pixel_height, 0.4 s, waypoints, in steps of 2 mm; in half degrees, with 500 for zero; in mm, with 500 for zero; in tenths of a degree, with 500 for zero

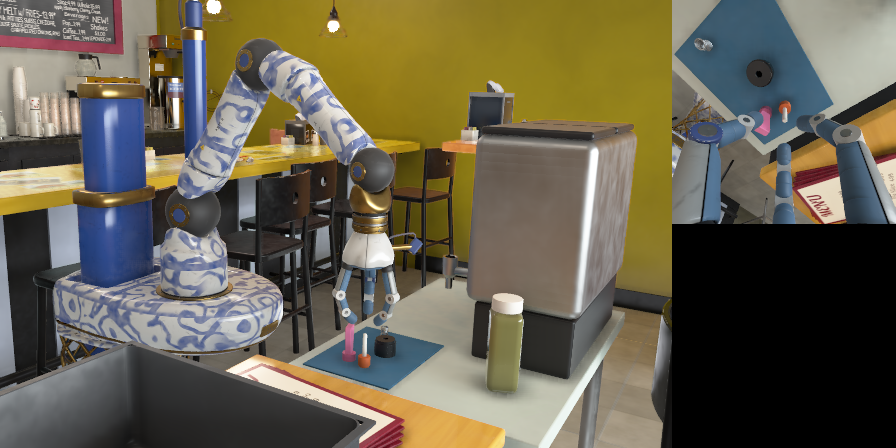R 62 386 1081, 0 100 1, -14 1 -99, 41, tips 0 -35 147, 22 12 147, -22 12 147. Base. Camera 1215, 1 21 98, 100 -2 0

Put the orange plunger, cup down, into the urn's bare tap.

R365315413500500500476t500514497i486492495m514492495 B500500500
